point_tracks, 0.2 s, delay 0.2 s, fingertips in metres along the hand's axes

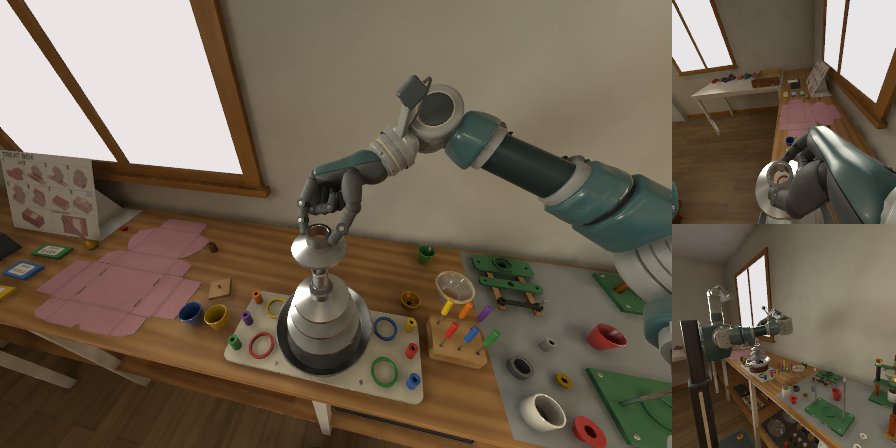R -26 11 335, -31 95 1, -90 -29 33, 21, tips 15 22 124, 14 69 125, 7 45 62, -10 43 56, -22 41 51. Base. Camera 608, 0 -75 -66
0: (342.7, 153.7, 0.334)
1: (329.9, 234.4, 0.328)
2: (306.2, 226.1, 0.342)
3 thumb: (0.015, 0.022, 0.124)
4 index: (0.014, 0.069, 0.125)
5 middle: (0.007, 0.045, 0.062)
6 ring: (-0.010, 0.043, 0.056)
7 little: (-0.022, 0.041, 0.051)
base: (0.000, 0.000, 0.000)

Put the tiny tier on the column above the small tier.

0: (342.7, 157.5, 0.338)
1: (325.5, 235.7, 0.334)
2: (310.9, 230.6, 0.342)
3 thumb: (0.017, 0.043, 0.119)
4 index: (0.018, 0.050, 0.120)
6 ring: (-0.011, 0.043, 0.056)
7 little: (-0.021, 0.041, 0.052)
